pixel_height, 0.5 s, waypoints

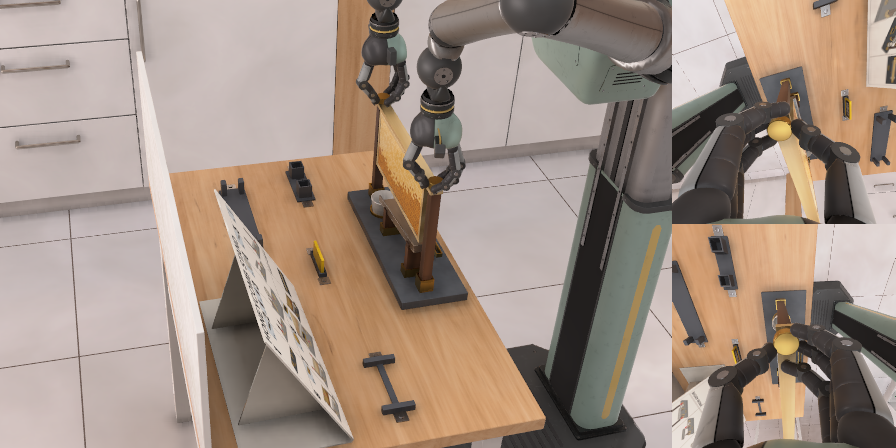R 131 981 1812, 5 100 2, 95 -5 29, 21, tips 0 -17 144, 23 16 146, 0 22 148, -23 2 142. L 212 983 1496, 5 100 0, -99 5 9, 22, tips 0 16 144, 23 -3 142, 0 -24 148, -23 -14 146. Base. Camera 1266, 2 59 81, 100 -3 0

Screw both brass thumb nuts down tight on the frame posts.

R382095284500501500509t500494500i500507500m500506500r500507501 L433180283500500500509t500506500i500493501m500495500r500493500 B500500500
